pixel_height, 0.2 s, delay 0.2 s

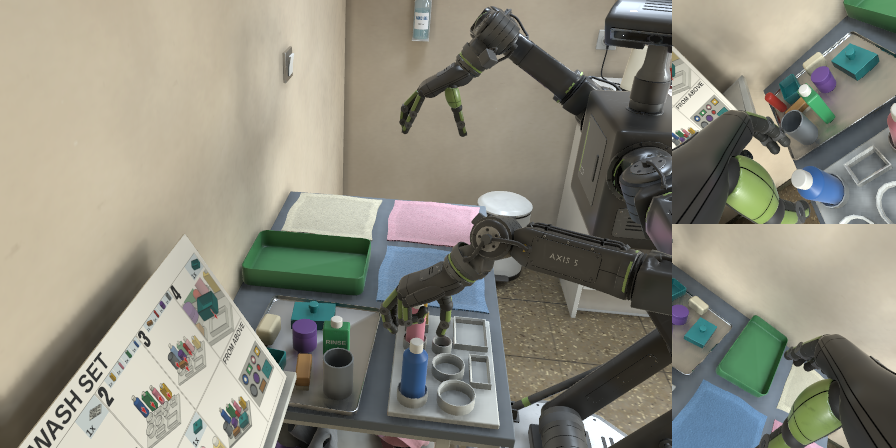R 207 425 1211, 0 100 0, -99 0 17, 96, tips 15 -12 123, 21 106 124, 4 106 125, -13 107 122, -28 104 102. L 145 646 838, -1 100 -1, 98 1 -20, 63, tips 15 -8 124, 24 -86 126, 6 -86 125, -10 -40 66, -22 -39 59. Base. Camera 818, 0 47 88, 100 -1 0

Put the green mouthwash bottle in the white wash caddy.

R433128393 L403316180500527500501t500500500m500500500r500500500l500500500 B500500500
